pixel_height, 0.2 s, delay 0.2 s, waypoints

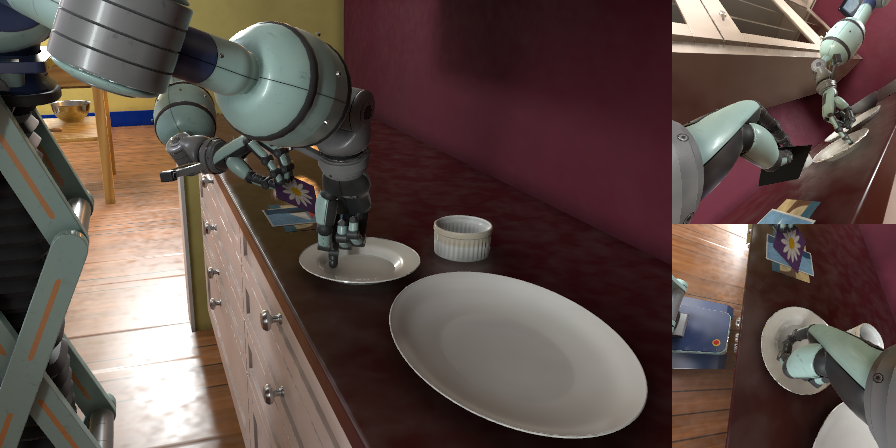R -3 347 831, -7 94 -33, 20 34 92, 0, tips 33 78 95, 29 109 121, 6 40 64, -10 38 59. L -97 299 1076, 72 53 -44, -44 85 29, 0, tips 15 -41 123, 21 -54 125, 4 -54 123, -13 -51 121. Camera 386, 0 33 94, 100 0 0

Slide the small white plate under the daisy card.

R311269035501500499500t499500500i500500500m500500500r500500500 L277181087500501501500t500494498i499506497m500500500r501501499
